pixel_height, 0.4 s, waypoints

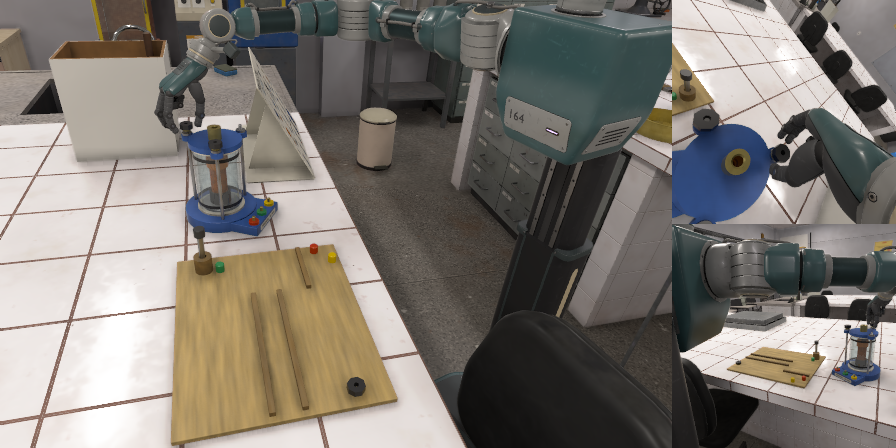R -320 417 1021, 0 100 1, -79 0 -61, 41, tips 15 19 125, 24 75 126, 6 75 125, -10 40 66, -22 39 59. Base. Camera 644, 2 55 84, 100 -4 0

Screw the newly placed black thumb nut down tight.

R175128225500500499501t500501500i500499500m500501500r500500500l500500500 B500500500
